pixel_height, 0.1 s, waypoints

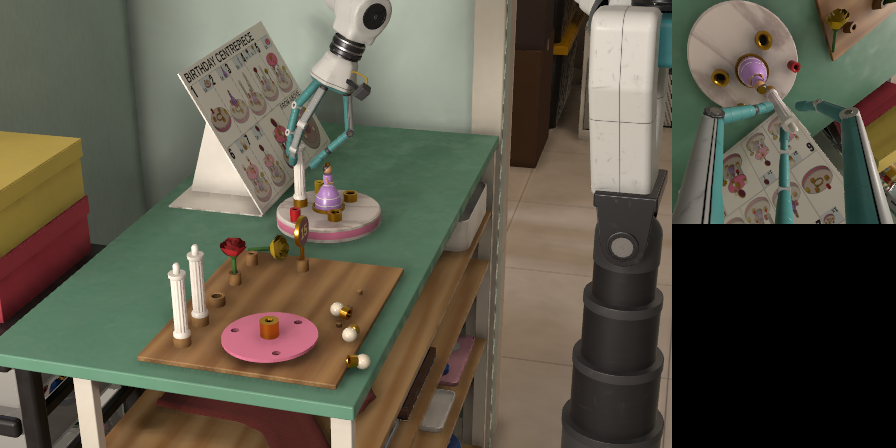R -80 693 1904, -41 91 -5, -91 -41 -11, 39, tips 0 -25 199, 22 13 200, -22 13 199. Camera 813, -1 40 92, 100 2 0

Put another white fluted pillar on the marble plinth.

R299149135500500501501t500500500i500500500m500500500
